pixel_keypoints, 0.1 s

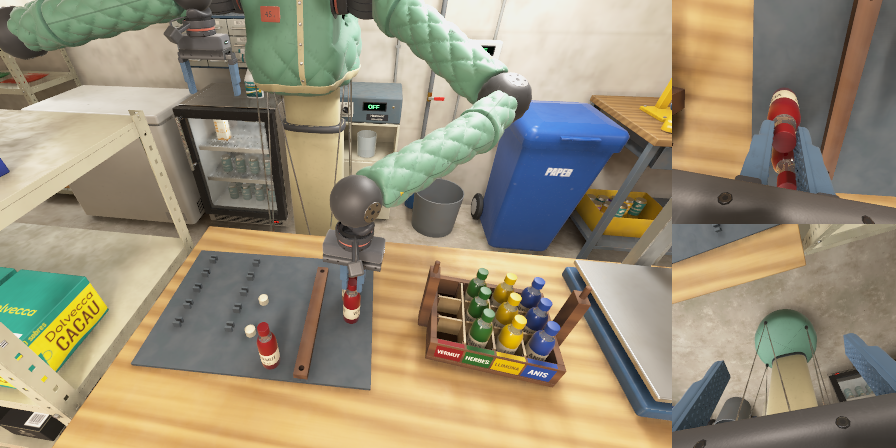R -307 -341 823, 1 78 63, -98 -11 14, 110. L 34 124 675, 1 78 63, -97 -15 20, 20. Base. Camera 643, -1 -78 -62

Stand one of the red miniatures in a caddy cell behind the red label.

R366217500 L517520494511584492520586498 B500500500
